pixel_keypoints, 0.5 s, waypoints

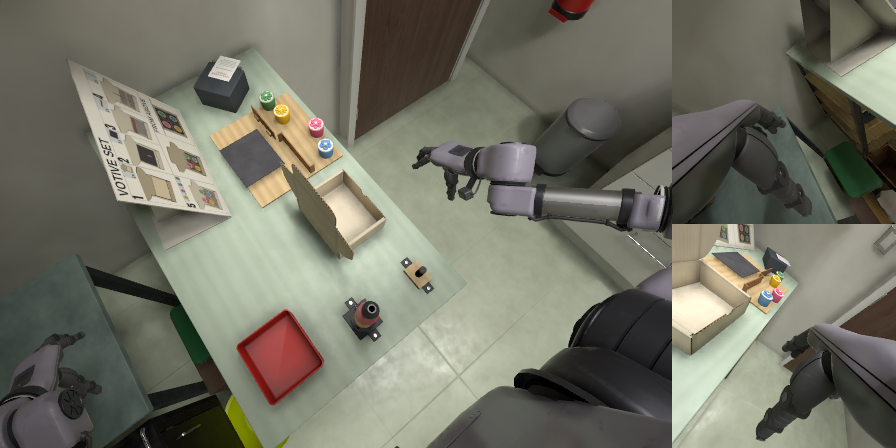R 244 -111 795, 0 36 93, -60 -74 29, 96, tips 15 -12 123, 26 105 124, 5 106 125, -11 39 70, -27 37 64. L -505 280 643, 0 36 93, 60 74 -29, 96, tips 15 12 123, 26 -105 124, 5 -106 125, -16 -106 122, -40 -102 103. Base. Camera 820, 0 -36 -93

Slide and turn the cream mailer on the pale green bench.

R595397498599455504566420493t500512501i499488501m500488500r500500496l500501496 L197711500
